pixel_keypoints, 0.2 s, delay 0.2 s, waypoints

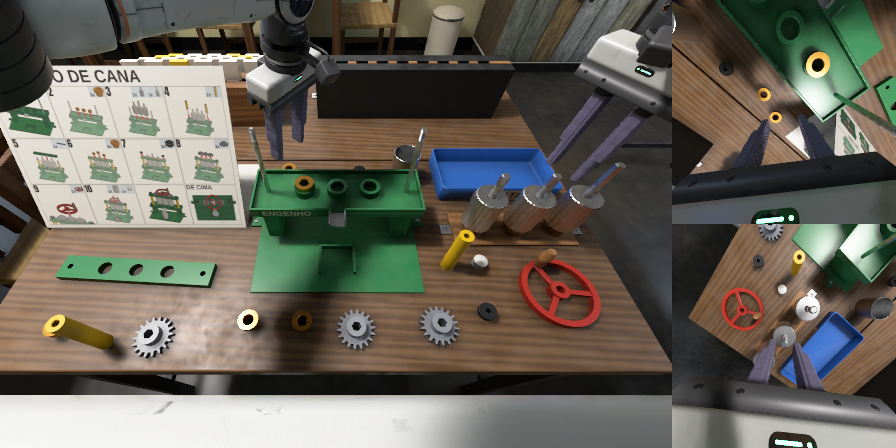R 368 -94 456, 0 58 82, -50 -71 50, 32. L -96 -160 576, -13 50 86, -56 68 -48, 54. Base. Head 0 55. Camera 509, 0 -57 -82

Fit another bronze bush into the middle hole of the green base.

R794302501 L451333639438408627461383615 B500500500
